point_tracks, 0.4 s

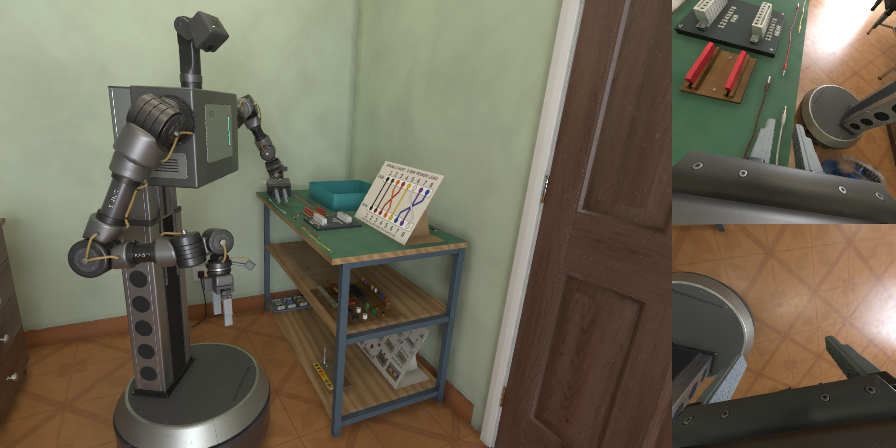R -316 254 1076, 5 100 9, 50 5 -86, 110. L -258 -111 1863, 26 87 -42, -91 8 -41, 25. Base. Camera 1265, 5 -96 -28
0: (218.5, 271.7, 1.065)
1: (216.1, 308.5, 1.132)
2: (227.9, 320.4, 1.020)
10: (276.5, 179.7, 1.914)
11: (276.9, 200.3, 1.854)
12: (286.0, 199.9, 1.873)
base: (0.000, 0.000, 0.000)

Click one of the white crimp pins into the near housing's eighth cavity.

0: (218.4, 271.8, 1.065)
1: (216.0, 308.6, 1.132)
2: (227.8, 320.5, 1.020)
10: (276.6, 181.2, 1.913)
11: (277.3, 202.0, 1.854)
12: (285.8, 201.5, 1.872)
base: (0.000, 0.000, 0.001)
